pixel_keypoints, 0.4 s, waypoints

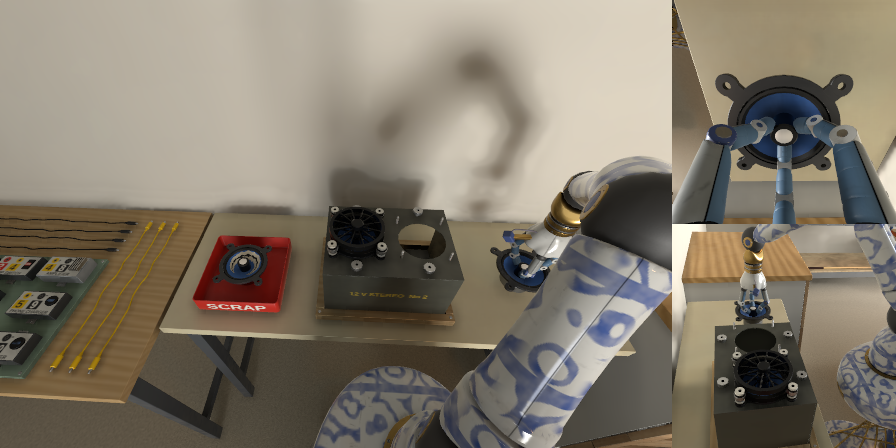R 476 109 724, 1 68 73, 54 -62 57, 25, tips 0 -20 146, 17 10 146, -18 11 146. Base. Camera 711, 0 -69 -73

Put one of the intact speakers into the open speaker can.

R720462375690527396692514387t500526485i470483478m531480477 B500500500
